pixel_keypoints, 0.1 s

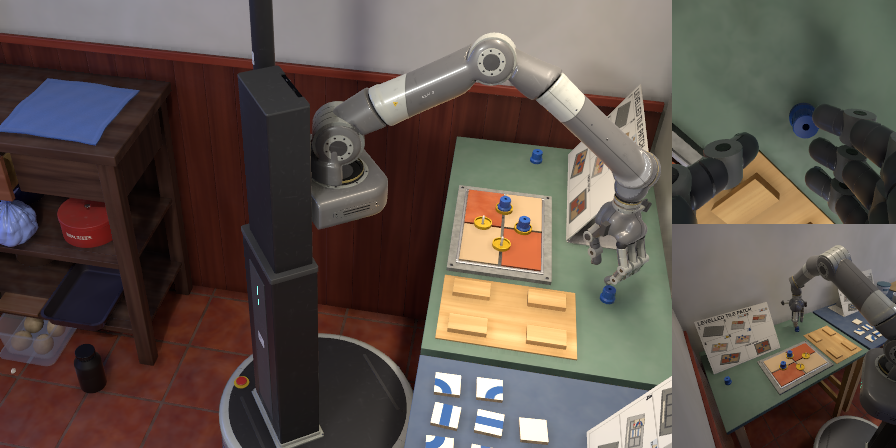R 650 97 1950, -1 78 63, 57 52 -64, 42, tips 0 -34 176, 30 31 178, 0 31 178, -30 31 178. Base. Camera 1390, 1 -78 -63

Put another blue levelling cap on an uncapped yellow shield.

R786515496765566493786581499t500500500i500501500m500500500r500500500 B500500500
